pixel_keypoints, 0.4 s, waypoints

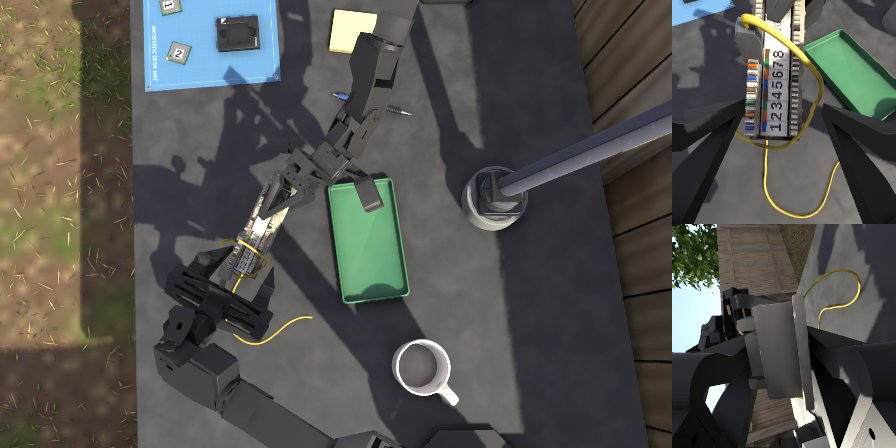R -96 -14 906, -67 73 11, 18 2 98, 26. L -129 60 908, 34 -50 80, 89 45 -9, 66. Camera 1836, 0 -20 -98

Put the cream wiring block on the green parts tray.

R488394500431483506437485495 L370637502429576504388546501
